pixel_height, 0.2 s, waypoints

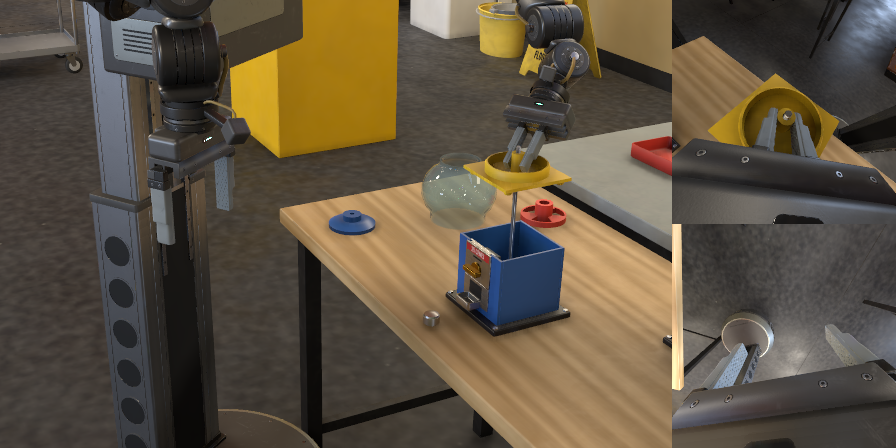R -176 522 1181, 0 100 0, -50 0 -86, 110. L 308 626 1644, -45 62 -64, -82 0 58, 20. Camera 909, 0 41 91, 100 0 0

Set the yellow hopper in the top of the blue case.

R195215387 L515184240500500500481
